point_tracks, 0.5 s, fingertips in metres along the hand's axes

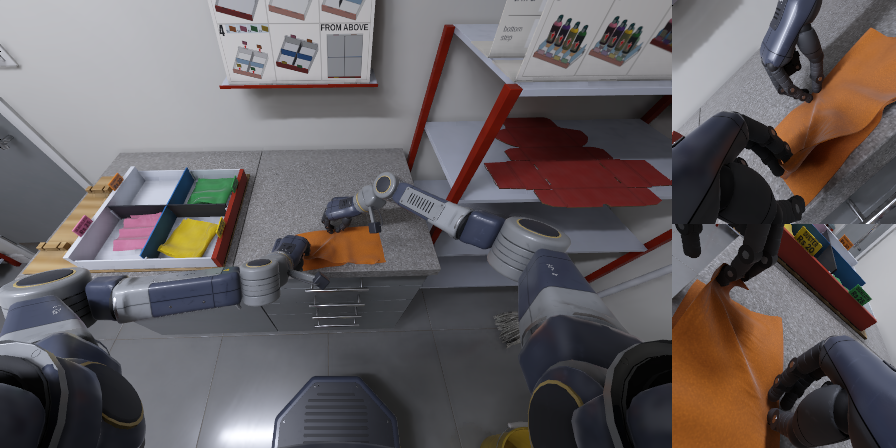R -4 16 774, -13 54 83, -99 -16 -5, 4, tips 15 37 125, 24 56 126, 6 56 125, -10 40 66, -21 39 59. L -93 102 670, 3 47 88, -17 87 -46, 26, tips 15 -26 125, 24 -68 126, 6 -67 125, -10 -40 66, -21 -39 60. Base. Head 0 52. Camera 639, 0 -61 -79
0: (339.4, 205.1, 0.674)
1: (337.6, 228.7, 0.775)
2: (330.1, 227.4, 0.774)
3 thumb: (0.015, 0.037, 0.125)
4 index: (0.024, 0.056, 0.126)
5 middle: (0.006, 0.056, 0.125)
6 ring: (-0.010, 0.040, 0.066)
7 little: (-0.021, 0.039, 0.059)
10: (292.8, 243.0, 0.564)
11: (298.8, 268.9, 0.659)
12: (302.8, 252.8, 0.680)
13 thumb: (0.015, -0.026, 0.125)
14 index: (0.024, -0.068, 0.126)
15 middle: (0.006, -0.067, 0.125)
16 ring: (-0.010, -0.040, 0.066)
17 little: (-0.021, -0.039, 0.060)
base: (0.000, 0.000, 0.000)
head: (0.000, 0.908)

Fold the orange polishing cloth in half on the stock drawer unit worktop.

0: (339.4, 205.4, 0.676)
1: (338.1, 229.1, 0.776)
2: (329.7, 227.7, 0.775)
3 thumb: (0.014, 0.034, 0.126)
4 index: (0.024, 0.056, 0.125)
10: (292.8, 252.4, 0.562)
11: (298.5, 277.8, 0.656)
12: (302.5, 261.6, 0.678)
14 index: (0.023, -0.066, 0.125)
